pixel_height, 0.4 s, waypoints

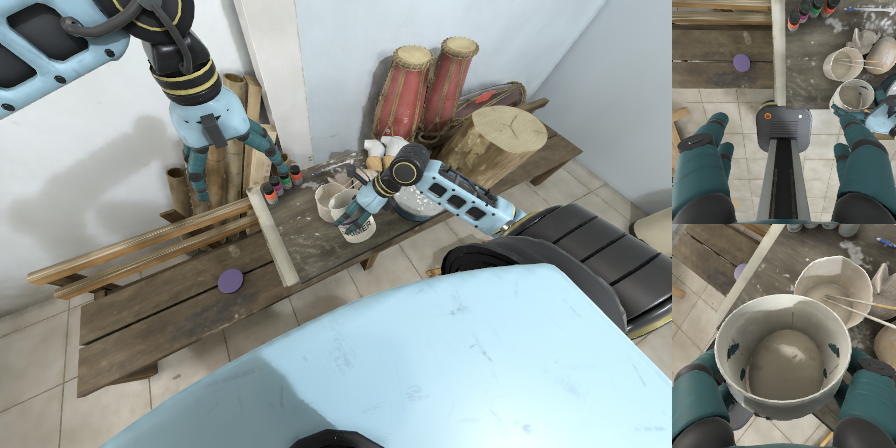R 43 534 321, -47 88 2, 42 21 88, 92, tips 19 -54 131, 19 54 131, -19 53 131, -19 -53 131. L -157 283 250, 0 100 0, 90 0 44, 112, tips 19 66 131, 19 -66 131, -19 -66 131, -19 66 131. Camera 663, 0 88 47, 100 0 0

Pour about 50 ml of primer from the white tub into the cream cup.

R350200145482513481485t500525501i500464499m500463499r500536499 L240171380500500500500
